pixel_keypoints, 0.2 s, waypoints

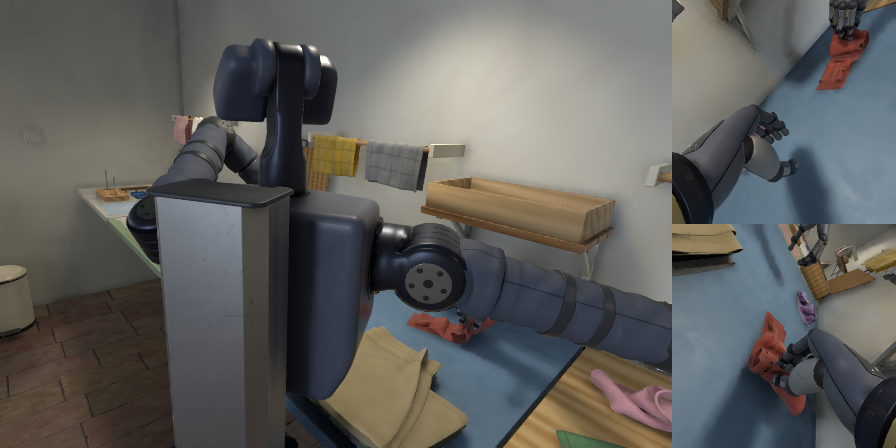R 352 261 975, 8 82 57, -72 -35 60, 8, tips 15 33 125, 21 56 126, 4 56 126, -13 49 122, -28 50 109. L 22 156 1115, 11 94 33, -92 22 -31, 40, tips 15 -19 124, 21 -74 126, 4 -74 125, -12 -75 122, -28 -77 109. Base. Camera 556, 5 -96 -27

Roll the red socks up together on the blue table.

R628591511631644507624640503t500505499i500497499m500498499r500500500l500500500 L502521500496580499516570501t500500500i500500500m500500500r500499500l500500500 B500500500
